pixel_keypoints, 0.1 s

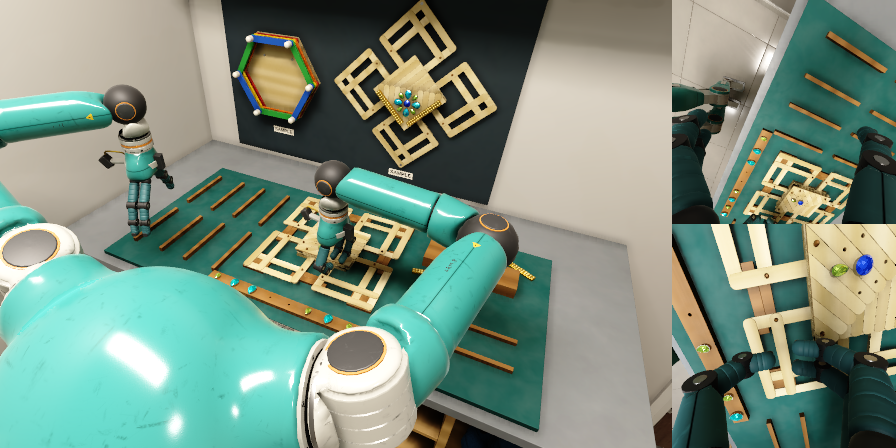R -5 92 931, 0 76 66, 54 -55 64, 15, tips 0 -17 129, 12 16 131, -12 15 131. L -395 -36 904, -2 79 61, 3 -61 79, 126, tips 0 88 138, 12 -86 139, -12 -87 139. Base. Camera 1507, 2 -80 -60

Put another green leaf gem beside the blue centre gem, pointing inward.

R501510480498577481501563480t500500500i500500500m500499500 L307402500t500500500i500500500m500500500 B500500500
